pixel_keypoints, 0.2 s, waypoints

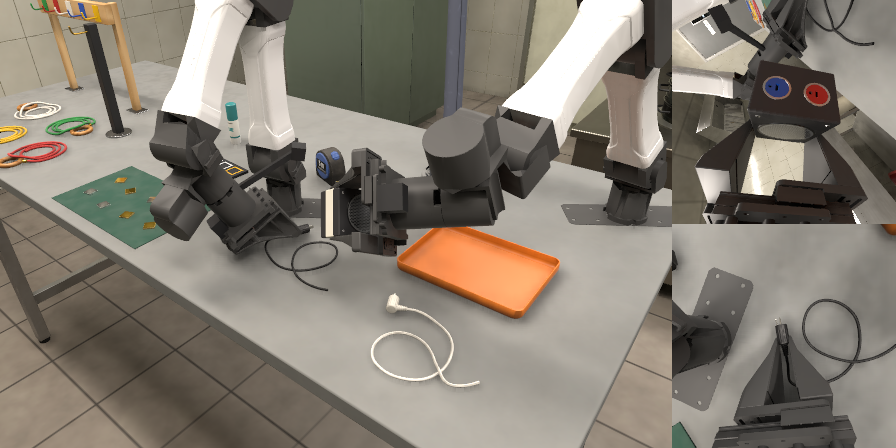R -70 7 882, 51 60 61, 43 44 -79, 14. L 5 -13 665, -91 5 42, 0 99 -12, 60. Camera 488, -4 -85 -52

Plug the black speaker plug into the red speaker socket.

R417423483455495479460504488 L593474494501525497499443492
